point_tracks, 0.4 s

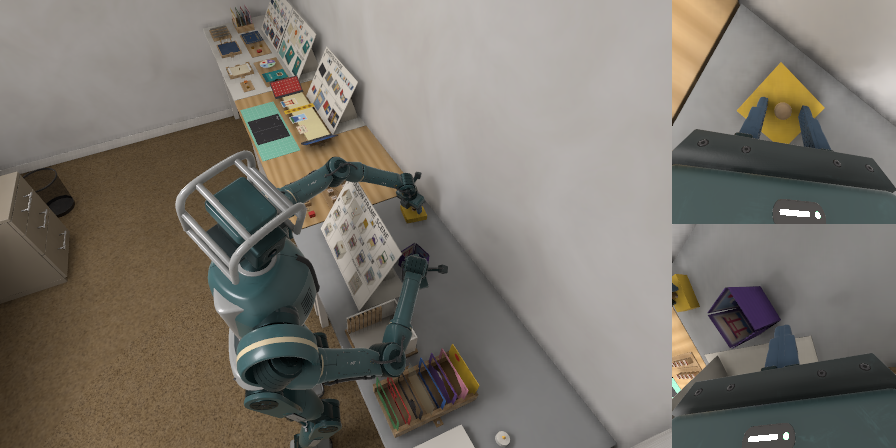R 285 184 1423, 20 26 94, 24 92 -31, 0. L 328 -67 1697, 32 42 85, 69 51 -51, 44. Base. Camera 1297, -6 -65 -75
0: (415.4, 270.3, 1.310)
1: (415.1, 272.7, 1.426)
2: (416.8, 278.1, 1.420)
10: (408.5, 193.3, 1.595)
11: (419.3, 210.8, 1.680)
12: (407.2, 203.3, 1.713)
base: (0.000, 0.000, 0.000)

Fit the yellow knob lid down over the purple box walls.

0: (415.4, 270.3, 1.310)
1: (415.1, 272.7, 1.427)
2: (416.8, 278.2, 1.420)
10: (408.4, 193.3, 1.595)
11: (415.2, 208.3, 1.691)
12: (411.1, 205.8, 1.702)
